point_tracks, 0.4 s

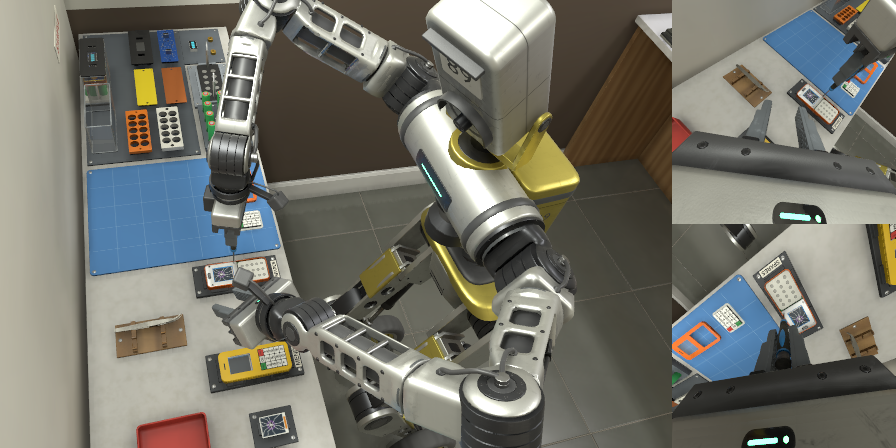R -189 19 1102, -12 61 78, -7 78 -62, 16. L -172 128 980, -65 -5 76, 65 -55 53, 34. Base. Camera 1006, 12 -61 -78
0: (230.1, 190.5, 1.008)
1: (233.1, 225.9, 1.113)
2: (229.7, 241.3, 1.091)
10: (271.5, 313.3, 0.890)
11: (241.4, 291.4, 0.995)
12: (216.7, 311.9, 0.966)
base: (0.000, 0.000, 0.000)

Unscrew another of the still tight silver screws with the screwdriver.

0: (230.2, 191.9, 1.008)
1: (227.5, 231.7, 1.105)
2: (235.4, 237.9, 1.098)
10: (271.5, 313.2, 0.890)
11: (241.4, 291.2, 0.995)
12: (216.7, 311.7, 0.966)
